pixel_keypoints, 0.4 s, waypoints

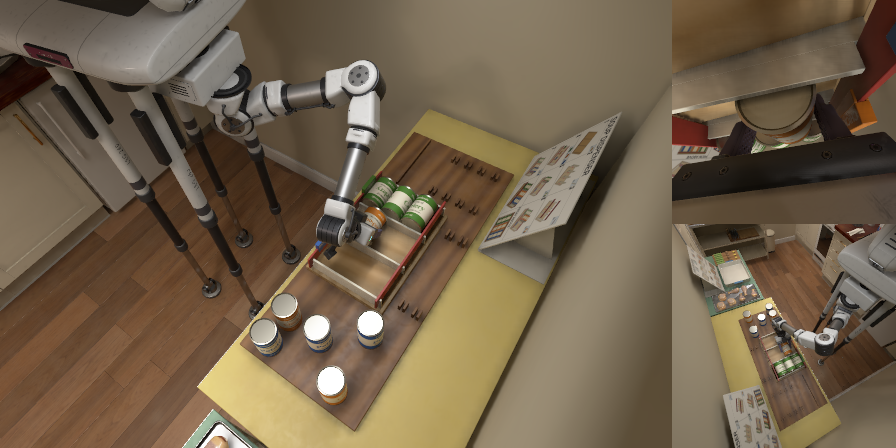R 87 8 1213, 42 -3 91, -82 -45 36, 65. Base. Camera 1093, -6 -55 -83

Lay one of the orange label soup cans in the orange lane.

R513506504544515502516493505
